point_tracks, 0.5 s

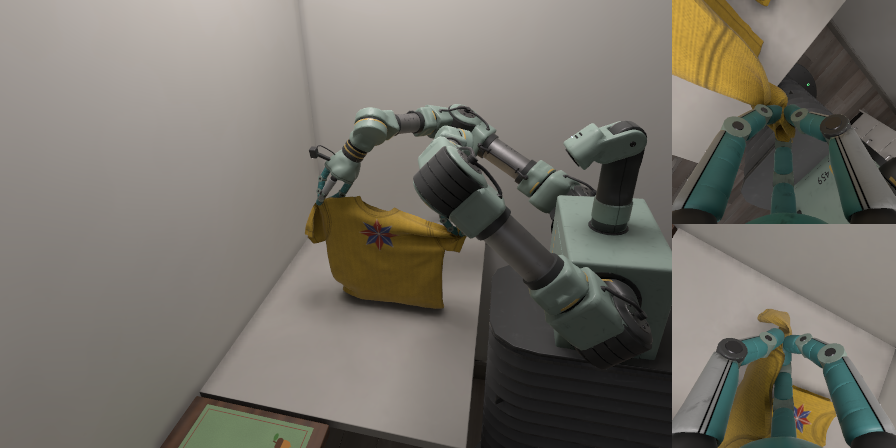R -38 -66 1237, -51 70 49, 31 -39 87, 1, tips 0 -8 148, 1 7 146, -9 4 148. L 306 11 1153, 23 76 61, 56 -62 55, 0, tips 0 8 147, 6 -5 148, -7 -5 149. Base. Camera 871, -10 -87 -48
0: (344.4, 163.3, 1.178)
1: (319.5, 199.4, 1.228)
2: (322.1, 196.7, 1.246)
3: (0.000, -0.008, 0.148)
4: (0.001, 0.007, 0.146)
5: (-0.009, 0.004, 0.148)
10: (455.3, 188.6, 1.080)
11: (460.7, 225.0, 1.159)
12: (457.3, 230.1, 1.148)
13: (0.000, 0.008, 0.147)
14: (0.006, -0.005, 0.148)
15: (-0.007, -0.005, 0.149)
base: (0.000, 0.000, 0.000)

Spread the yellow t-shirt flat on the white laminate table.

0: (336.6, 194.8, 1.156)
1: (310.1, 235.7, 1.181)
2: (318.3, 226.4, 1.239)
3: (0.000, 0.024, 0.124)
4: (-0.030, -0.017, 0.112)
5: (0.029, -0.017, 0.111)
10: (445.4, 225.0, 1.062)
11: (458.9, 254.2, 1.149)
12: (451.5, 273.8, 1.103)
13: (0.000, -0.024, 0.124)
14: (-0.032, 0.018, 0.109)
15: (0.032, 0.019, 0.110)
